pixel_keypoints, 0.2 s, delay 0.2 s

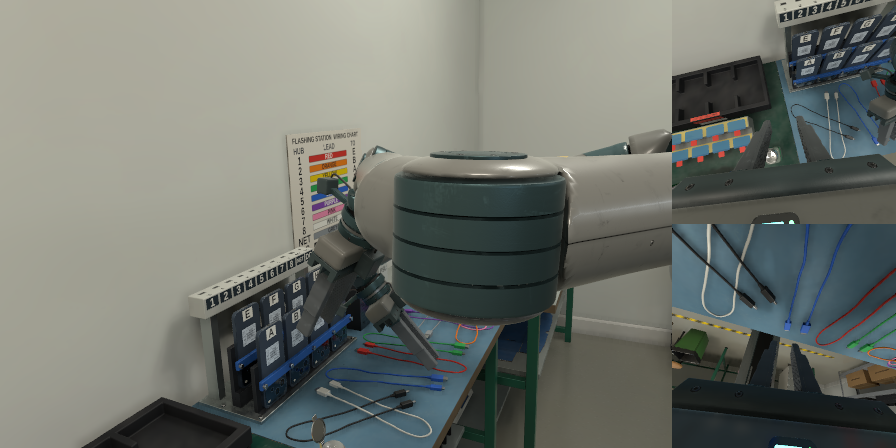R 195 278 1016, 64 77 -1, 28 -22 93, 25. L -30 149 766, -37 81 47, 57 -20 80, 46. Base. Camera 566, -5 -98 -21

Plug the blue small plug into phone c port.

R556642503592717504594701504 L509552500492630500467652500 B500500500
